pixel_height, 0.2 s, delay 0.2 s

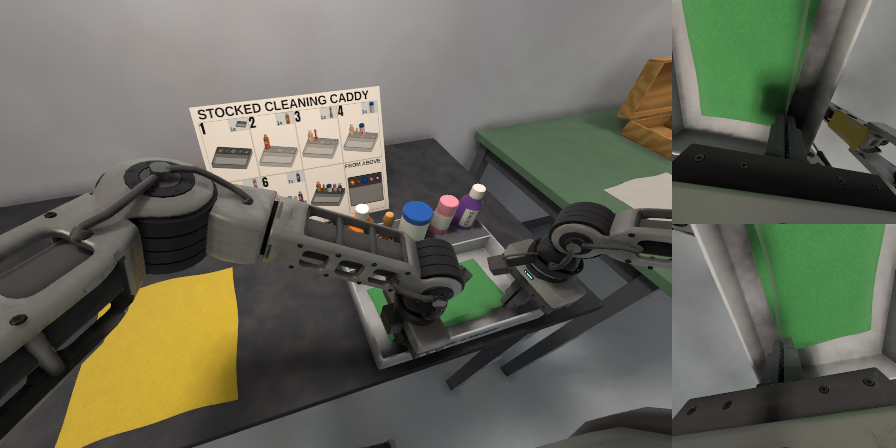R 337 484 246, 1 100 0, -29 0 96, 3. L 115 483 179, 0 100 0, 28 0 -96, 2. Base. Camera 511, 0 73 68, 100 0 0

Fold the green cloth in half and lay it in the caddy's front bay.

R509301026500500500503 L401335028500500500498 B500500500
